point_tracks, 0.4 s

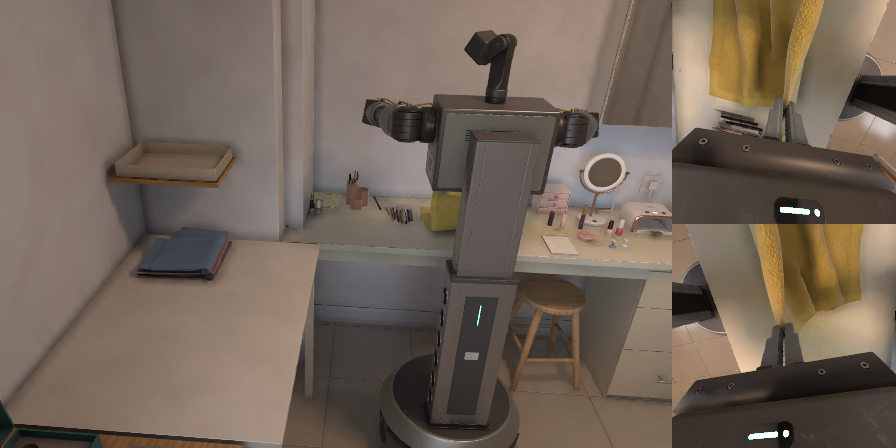R 633 -123 2193, -26 81 53, 5 -54 84, 5. L 442 -138 2204, 21 83 52, -5 54 -84, 6. Base. Camera 1062, 3 -89 -46
0: (502.8, 167.4, 2.129)
1: (490.9, 194.3, 2.182)
2: (489.7, 191.2, 2.204)
10: (439.7, 163.5, 2.141)
11: (443.3, 190.9, 2.193)
12: (442.5, 187.8, 2.215)
base: (0.000, 0.000, 0.000)

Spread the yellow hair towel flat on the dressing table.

0: (505.5, 149.0, 2.113)
1: (493.6, 176.1, 2.172)
2: (492.4, 172.7, 2.193)
10: (443.0, 145.5, 2.123)
11: (446.0, 173.0, 2.180)
12: (445.3, 169.6, 2.202)
